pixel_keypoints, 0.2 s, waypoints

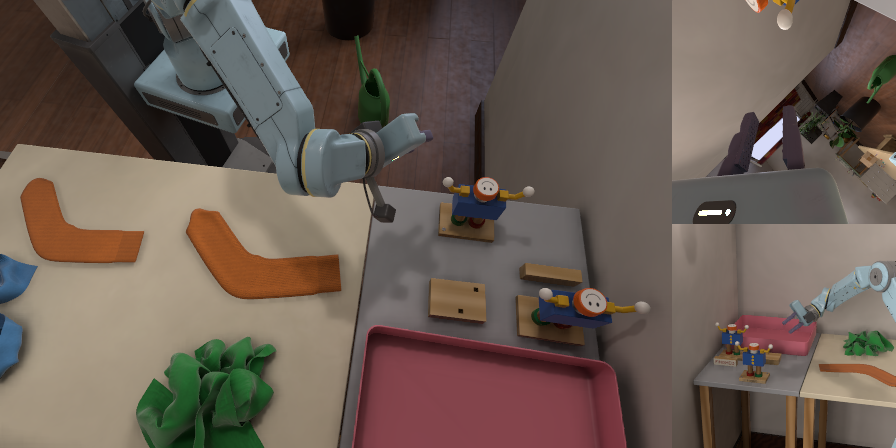R 116 -124 583, 76 -24 60, -54 27 80, 30. Camera 701, -5 -44 -90

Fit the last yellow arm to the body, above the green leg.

R515394498582370498560390498
